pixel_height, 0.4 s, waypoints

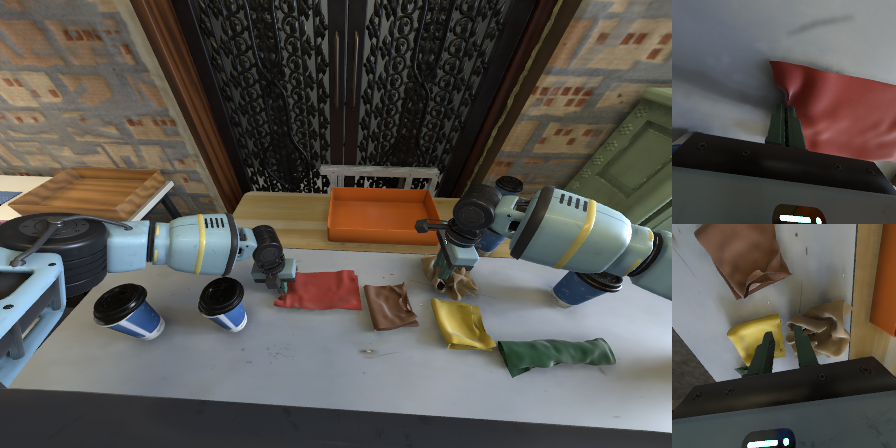R 273 491 328, 0 100 0, 6 0 100, 28. L -162 617 340, 3 100 0, 100 -3 1, 2. Base. Head 3 45. Camera 630, 0 71 71, 100 0 0

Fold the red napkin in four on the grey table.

R440267139500500500500 L282287019500500500498 B500500500
